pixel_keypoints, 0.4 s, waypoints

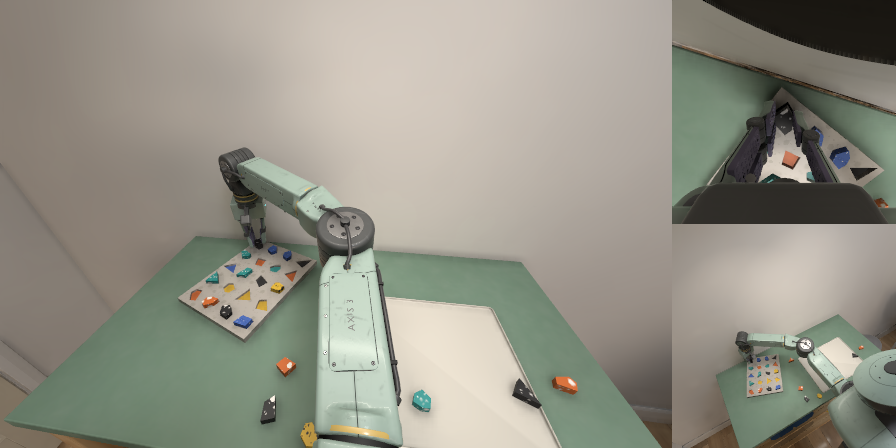R -242 43 758, -2 77 64, 99 -9 13, 21. Base. Camera 491, 0 -84 -54

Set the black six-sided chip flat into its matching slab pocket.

R414476507416523507427522506 B500500500
